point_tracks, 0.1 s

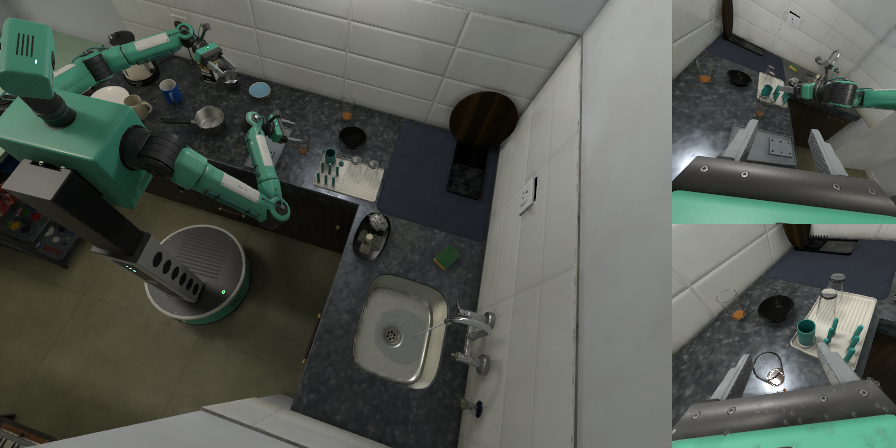R -173 -388 1471, 75 0 66, 34 86 -38, 86. L -456 -645 1442, 77 63 12, -42 64 -64, 68. Base. Camera 2223, 4 -42 -91
0: (269.9, 127.0, 1.391)
1: (290.9, 122.9, 1.491)
2: (298.2, 141.7, 1.451)
10: (202.9, 49.4, 1.428)
11: (219.4, 72.8, 1.414)
12: (232.6, 65.5, 1.470)
base: (0.000, 0.000, 0.000)

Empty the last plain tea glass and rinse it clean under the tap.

0: (262.6, 132.8, 1.419)
1: (282.4, 127.5, 1.520)
2: (290.9, 145.6, 1.481)
